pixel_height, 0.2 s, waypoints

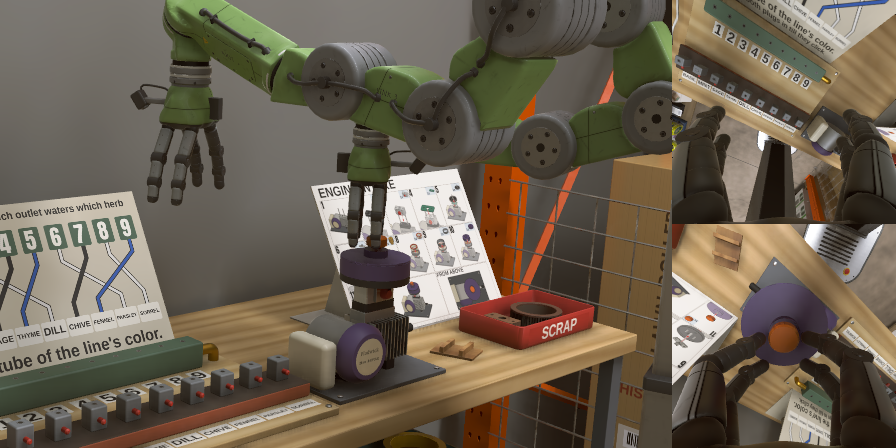R 69 402 1790, 0 100 0, -10 0 -99, 39, tips 18 -27 147, 18 27 146, -18 26 147, -18 -26 146. L -202 303 1616, 0 100 0, 31 0 95, 126, tips 18 74 147, 18 -74 147, -18 -74 147, -18 74 147. Base. Camera 635, 1 21 98, 100 -5 0

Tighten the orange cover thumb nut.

R369237232500385500501t500500500i500500500m500500500r500500500 L187186332 B500500500
